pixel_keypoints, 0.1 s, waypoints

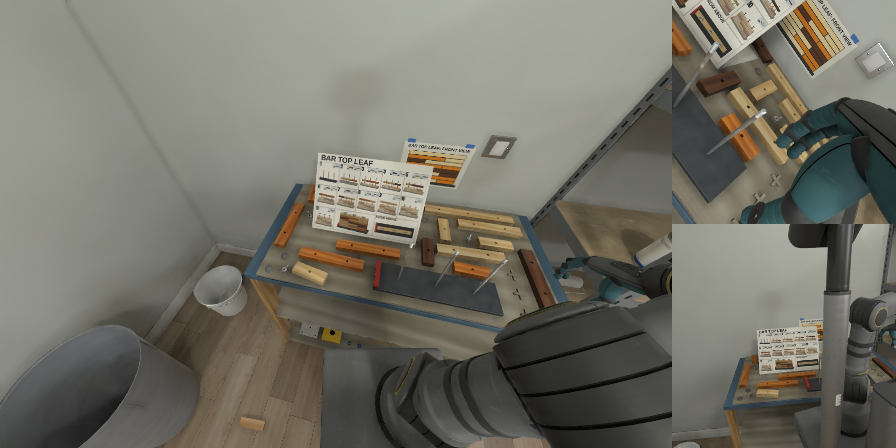R 467 129 439, 0 68 73, 0 -73 68, 54, tips 13 6 105, 18 73 106, 3 73 105. Base. Head 0 47. Camera 713, 0 -68 -73

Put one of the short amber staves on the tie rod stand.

R795545498752628493722571503t500500500i500500500m500500500 B512479470 E499500
